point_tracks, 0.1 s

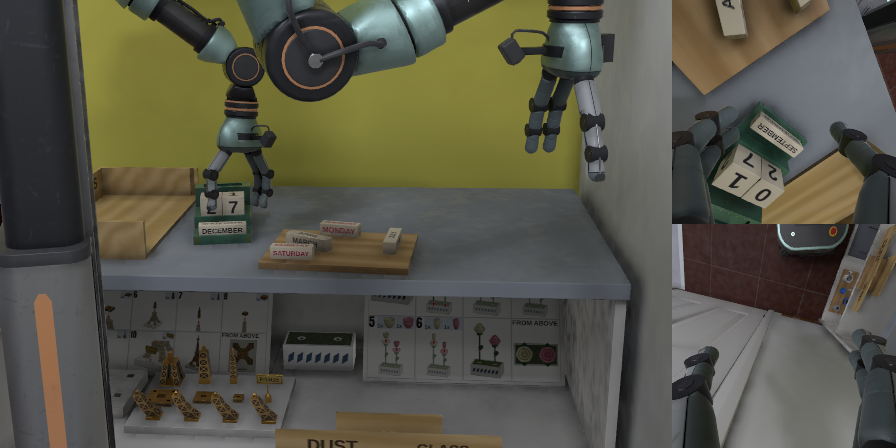R 262 -81 1066, 1 96 28, -20 -28 94, 126, tips 0 -75 146, 12 74 147, -12 74 147. L -176 -42 1668, -7 98 17, -70 8 -71, 91, tips 0 55 145, 12 -53 147, -12 -53 147. Base. Camera 519, -1 -96 -29
0: (572.0, 44.8, 1.031)
1: (595.3, 166.1, 0.997)
2: (539.7, 139.5, 1.134)
3: (0.000, -0.075, 0.146)
4: (0.012, 0.074, 0.147)
5: (-0.012, 0.074, 0.147)
10: (239.2, 131.6, 1.647)
11: (211.1, 201.0, 1.629)
12: (259.2, 197.3, 1.708)
13: (0.000, 0.055, 0.145)
14: (0.012, -0.053, 0.147)
15: (-0.012, -0.053, 0.147)
base: (0.000, 0.000, 0.000)

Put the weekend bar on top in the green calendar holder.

0: (571.6, 44.7, 1.031)
1: (595.0, 166.0, 0.997)
2: (539.4, 139.3, 1.134)
10: (249.1, 130.2, 1.641)
11: (226.0, 199.1, 1.603)
12: (258.9, 197.5, 1.704)
